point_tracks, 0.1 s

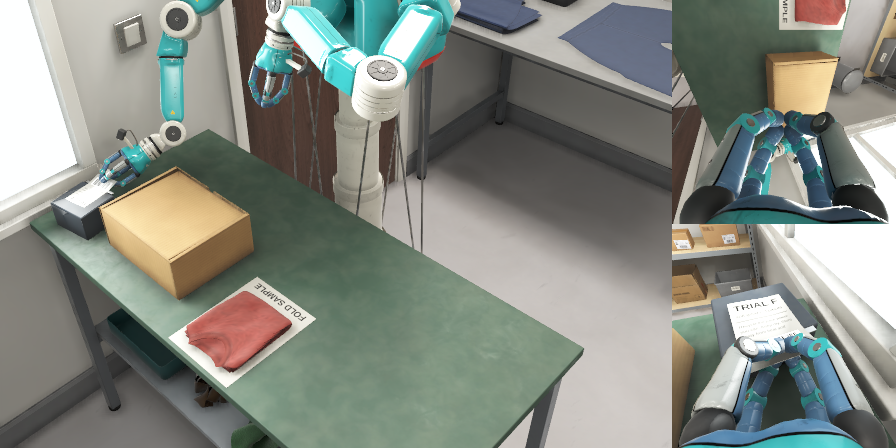R -602 -115 1980, -80 59 -12, -12 3 99, 0, tips 0 -6 121, 7 0 122, 0 6 122, -6 0 122. L -152 -267 1637, -26 83 49, 4 51 -86, 5, tips 0 9 123, 9 0 124, 0 -9 123, -9 0 123. Base. Camera 1257, -3 -76 -64
0: (142.4, 152.6, 1.994)
1: (103.5, 178.7, 1.970)
2: (104.8, 179.4, 1.990)
3: (0.000, -0.006, 0.121)
4: (0.007, 0.000, 0.122)
5: (0.000, 0.006, 0.122)
6: (-0.006, 0.000, 0.122)
10: (276.9, 46.7, 1.578)
11: (264.1, 101.6, 1.626)
12: (264.6, 97.3, 1.647)
13: (0.000, 0.009, 0.123)
14: (0.009, 0.000, 0.124)
15: (0.000, -0.009, 0.123)
16: (-0.009, 0.000, 0.123)
base: (0.000, 0.000, 0.000)

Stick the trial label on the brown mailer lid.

0: (142.3, 150.8, 1.991)
1: (103.2, 176.8, 1.966)
2: (104.5, 177.5, 1.985)
3: (0.000, -0.001, 0.118)
4: (-0.006, 0.002, 0.114)
5: (0.001, -0.008, 0.113)
6: (0.010, 0.002, 0.112)
10: (277.0, 46.8, 1.578)
11: (264.2, 101.6, 1.626)
12: (264.7, 97.4, 1.647)
13: (0.000, 0.010, 0.123)
15: (0.000, -0.008, 0.123)
